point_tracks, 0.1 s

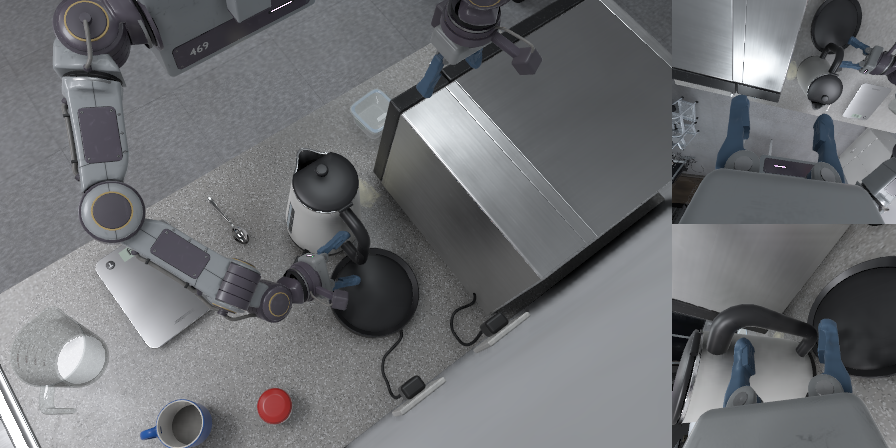R 21 63 987, 74 -35 58, 23 94 27, 72. L 156 -208 747, -4 35 93, -81 53 -24, 72. Base. Camera 1077, 4 -36 -93
0: (295.1, 284.9, 0.917)
1: (340.9, 234.0, 0.975)
2: (352.1, 280.7, 1.000)
10: (473.5, 8.3, 0.635)
11: (423.0, 87.4, 0.736)
12: (474.3, 56.3, 0.758)
base: (0.000, 0.000, 0.000)

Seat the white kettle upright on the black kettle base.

0: (310.3, 276.3, 0.938)
1: (356.8, 237.2, 1.001)
2: (362.7, 263.1, 1.015)
10: (473.6, 8.3, 0.635)
11: (423.1, 87.3, 0.736)
12: (474.4, 56.2, 0.758)
